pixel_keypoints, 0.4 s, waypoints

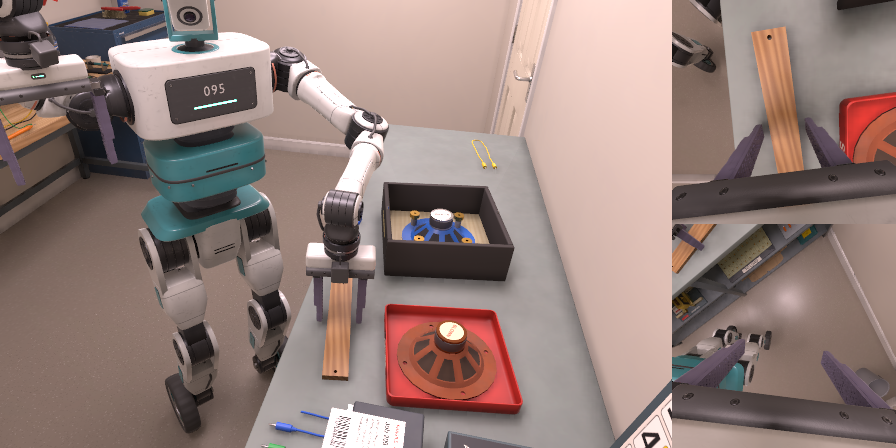R -444 -97 776, -2 83 55, -82 31 -49, 128. L 7 187 972, -2 83 55, 100 5 -4, 70. Base. Camera 717, 2 -83 -55

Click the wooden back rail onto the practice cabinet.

R208304500 L504570505515638505491636504 B500500500
